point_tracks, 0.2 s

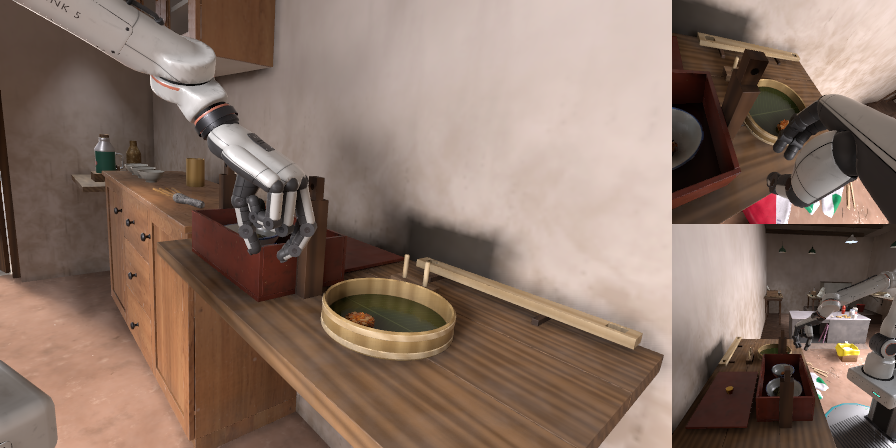R -107 35 631, -8 96 28, 98 12 -14, 31, tips 22 40 176, 34 92 178, 9 92 178, -14 58 93, -31 56 85. Base. Camera 307, 8 -97 -22
0: (272.3, 171.1, 0.597)
1: (254.6, 242.3, 0.634)
2: (284.7, 246.5, 0.627)
3: (0.022, 0.040, 0.176)
4: (0.034, 0.092, 0.178)
5: (0.009, 0.092, 0.178)
6: (-0.014, 0.058, 0.093)
7: (-0.031, 0.056, 0.085)
base: (0.000, 0.000, 0.000)

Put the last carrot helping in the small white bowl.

0: (300.6, 185.6, 0.581)
1: (281.6, 257.5, 0.620)
2: (311.8, 263.3, 0.606)
7: (-0.030, 0.056, 0.085)
